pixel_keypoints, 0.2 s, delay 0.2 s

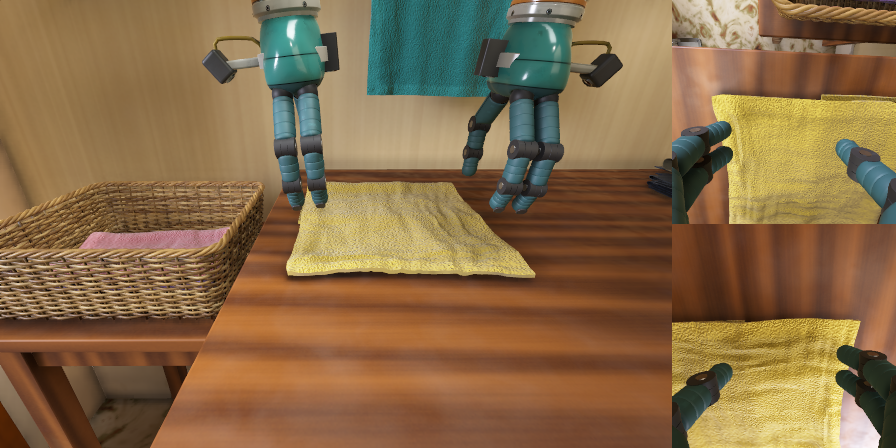R 172 -51 351, -9 88 47, 1 47 -88, 88, tips 0 -53 146, 12 52 147, -12 52 147. L -28 -55 347, 10 88 47, 0 -47 88, 87, tips 0 53 146, 12 -52 147, -12 -51 146. Base. Head 0 24. Camera 956, 0 -91 -41

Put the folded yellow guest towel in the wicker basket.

R647275644611416605646456616t500500500i500500500m500500500 L484269644490412604486451616t500500500i500500500m500500500
